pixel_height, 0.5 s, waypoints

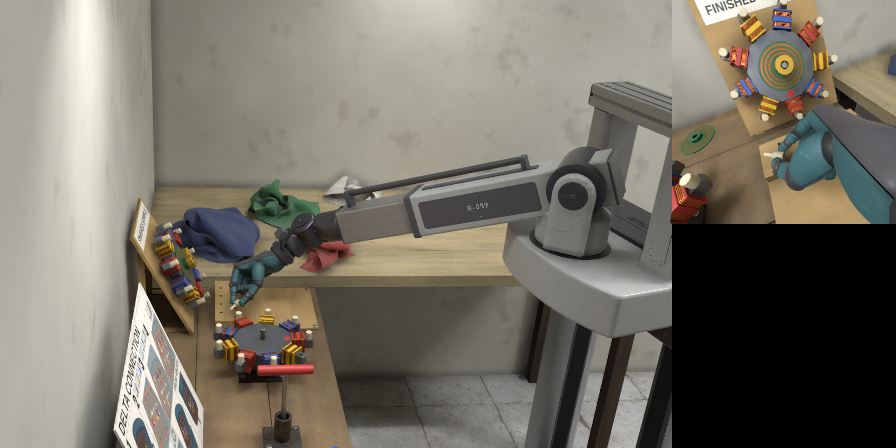R -161 932 1671, -23 68 -70, -88 16 45, 0, tips 15 37 121, 16 62 122, 7 33 78, -8 29 71, -17 31 63. Base. Camera 986, 3 40 92, 100 -7 0

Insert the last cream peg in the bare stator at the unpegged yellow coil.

R236298060517477466501t501503499i500497499m500500500r500500498l501500500 B501500500
